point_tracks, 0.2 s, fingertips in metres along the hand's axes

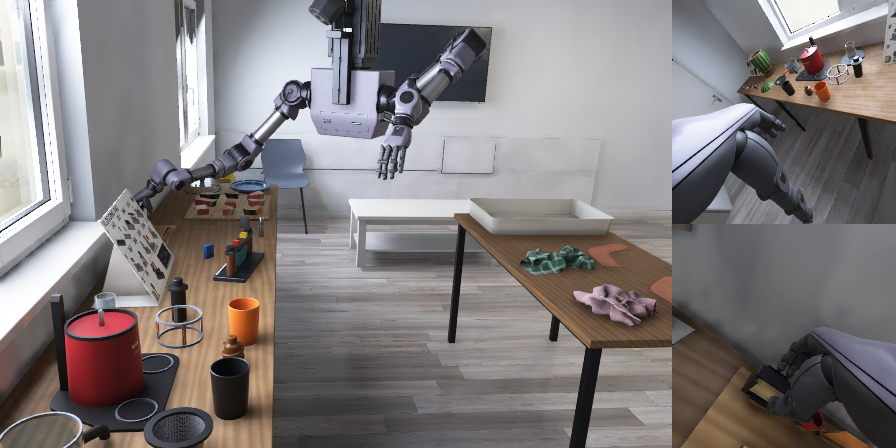R -754 -10 2264, -2 96 28, -99 1 -12, 37, tips 15 21 124, 23 73 126, 5 73 125, -11 40 66, -27 38 59. L 158 -157 1760, -3 96 28, 42 -24 88, 96, tips 15 12 123, 26 -105 124, 5 -106 125, -16 -106 122, -40 -102 103. Base. Camera 743, 3 -96 -28
0: (137.0, 190.1, 2.231)
1: (146.7, 220.4, 2.268)
2: (131.5, 220.6, 2.261)
3 thumb: (0.015, 0.021, 0.124)
4 index: (0.023, 0.073, 0.126)
5 middle: (0.005, 0.073, 0.125)
6 ring: (-0.011, 0.040, 0.066)
7 little: (-0.027, 0.038, 0.059)
10: (390.1, 130.2, 1.726)
11: (394.2, 167.4, 1.811)
12: (381.0, 173.7, 1.709)
13 thumb: (0.015, 0.012, 0.123)
14 index: (0.026, -0.105, 0.124)
15 middle: (0.005, -0.106, 0.125)
16 ring: (-0.016, -0.106, 0.122)
17 little: (-0.040, -0.102, 0.103)
base: (0.000, 0.000, 0.000)

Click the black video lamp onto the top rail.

0: (137.2, 192.2, 2.233)
1: (146.8, 222.5, 2.270)
2: (131.7, 222.6, 2.263)
10: (390.1, 130.2, 1.726)
11: (394.1, 167.4, 1.811)
12: (381.0, 173.7, 1.709)
